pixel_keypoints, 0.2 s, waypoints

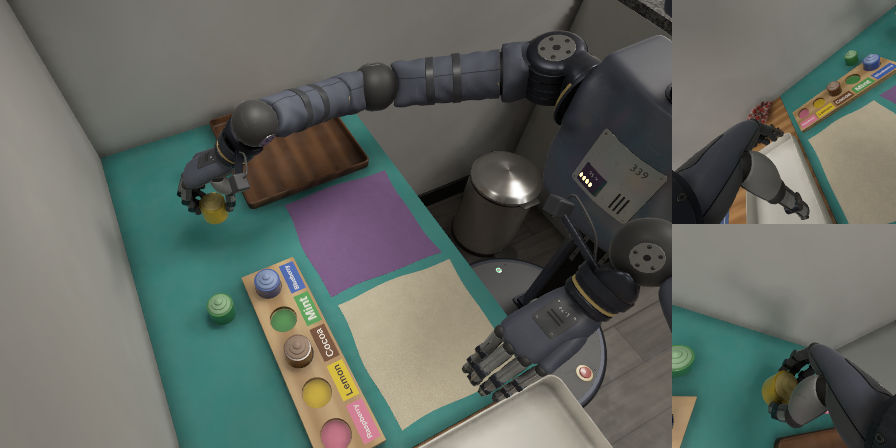R -233 -33 891, -1 57 82, -100 1 -1, 42, tips 14 18 124, 21 75 125, 4 75 125, -13 69 122, -27 71 109. L 231 171 636, 0 57 82, 88 -39 27, 96, tips 15 12 123, 21 -106 124, 4 -106 125, -13 -107 122, -28 -104 102. Base. Camera 837, 0 -57 -82

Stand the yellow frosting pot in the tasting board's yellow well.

R373433465400495470373498468t501510498i499493499m500496499r500500500l500500500 L699631500 B500500501
